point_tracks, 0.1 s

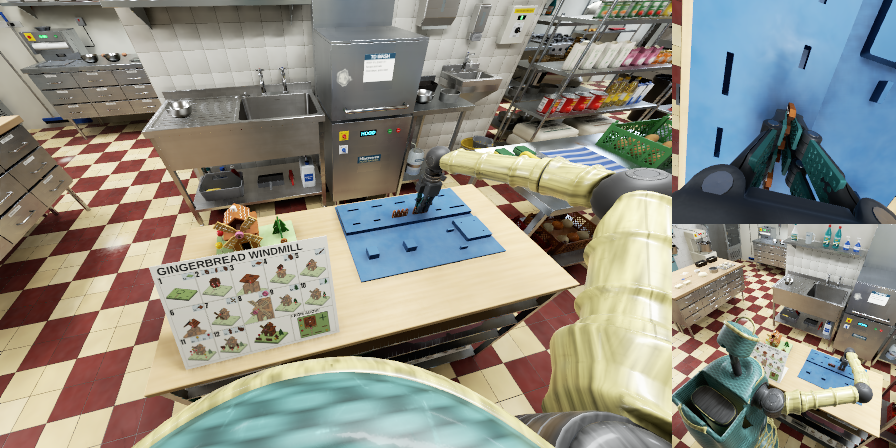R 363 -71 1013, 0 70 71, 22 69 -69, 7. Base. Head -8 45. Camera 1567, 0 -70 -71
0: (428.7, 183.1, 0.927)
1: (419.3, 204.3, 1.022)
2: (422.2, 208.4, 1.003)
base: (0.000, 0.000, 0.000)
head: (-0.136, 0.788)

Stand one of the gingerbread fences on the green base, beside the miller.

0: (428.9, 182.1, 0.925)
1: (419.8, 204.0, 1.017)
2: (422.0, 207.0, 1.003)
head: (-0.138, 0.788)
